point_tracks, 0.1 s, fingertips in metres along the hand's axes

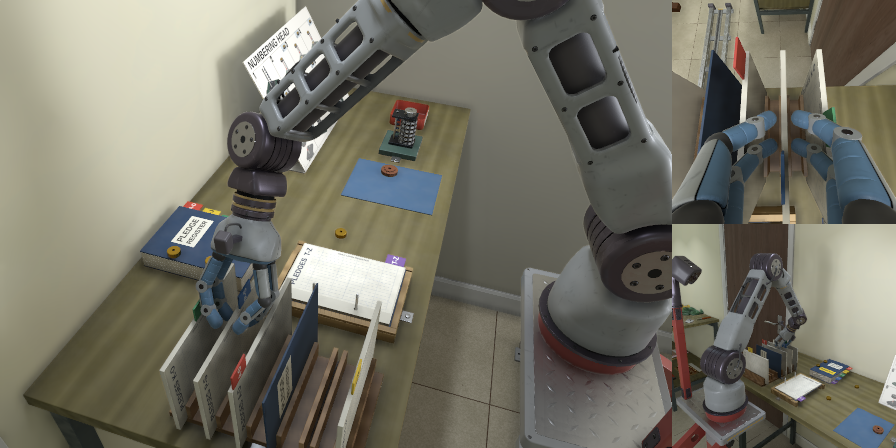R -146 134 741, -20 97 15, -96 -22 19, 16, tips 19 -15 146, 18 16 147, -18 16 146, -18 -16 147. Base. Camera 747, 5 -76 -65
0: (247.3, 235.4, 0.724)
1: (244.3, 319.7, 0.738)
2: (221.4, 313.3, 0.745)
3 thumb: (0.019, -0.015, 0.146)
4 index: (0.018, 0.016, 0.147)
5 middle: (-0.018, 0.016, 0.146)
6 ring: (-0.018, -0.016, 0.147)
base: (0.000, 0.000, 0.000)

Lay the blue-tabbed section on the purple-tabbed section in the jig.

0: (247.7, 240.1, 0.727)
1: (244.9, 324.0, 0.741)
2: (221.6, 317.4, 0.748)
3 thumb: (0.019, -0.016, 0.146)
4 index: (0.018, 0.017, 0.146)
